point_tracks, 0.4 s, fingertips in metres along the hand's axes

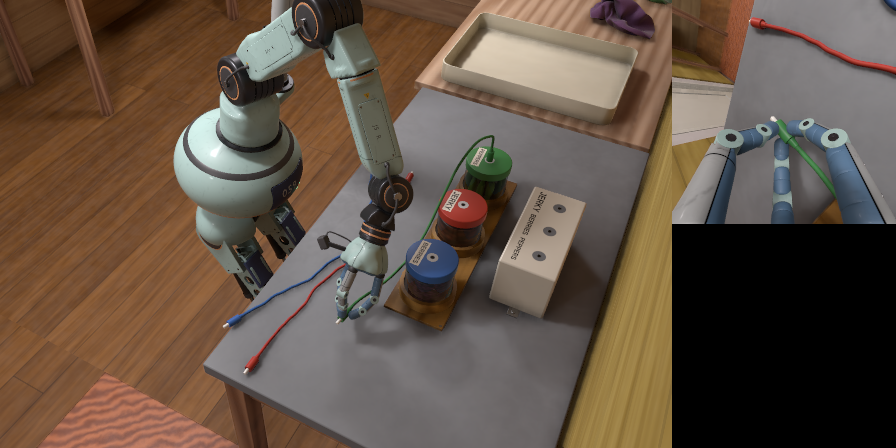R 22 171 1297, -33 93 17, 48 1 88, 13, tips 0 -15 147, 13 4 147, -13 4 147. Base. Camera 1106, 0 -70 -71
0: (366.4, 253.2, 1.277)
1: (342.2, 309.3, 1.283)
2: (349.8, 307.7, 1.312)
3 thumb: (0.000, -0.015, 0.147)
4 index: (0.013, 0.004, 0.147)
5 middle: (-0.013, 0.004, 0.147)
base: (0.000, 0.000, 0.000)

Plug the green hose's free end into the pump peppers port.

0: (382.0, 227.3, 1.218)
1: (368.7, 285.8, 1.253)
2: (375.3, 283.3, 1.267)
3 thumb: (0.000, -0.014, 0.147)
4 index: (0.000, 0.001, 0.141)
5 middle: (0.001, 0.001, 0.141)
